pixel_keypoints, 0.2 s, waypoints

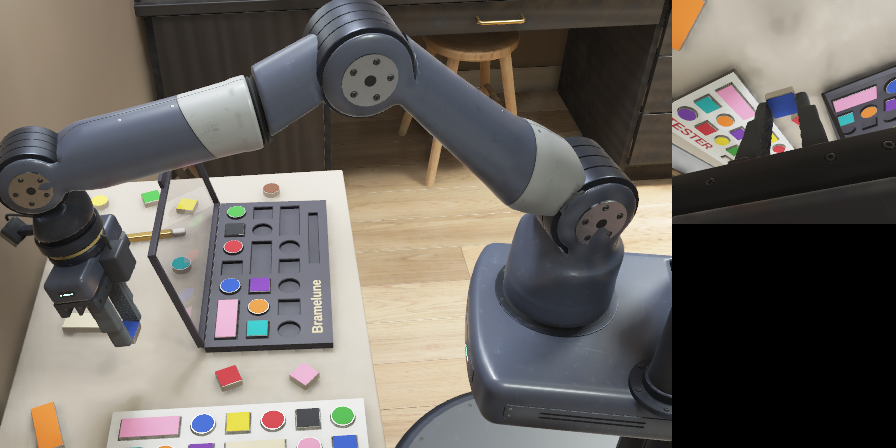R -243 116 934, 24 75 61, 9 -64 76, 26. Base. Camera 781, -1 -77 -64

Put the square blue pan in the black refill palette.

R266531456307671461315630459 B500500500
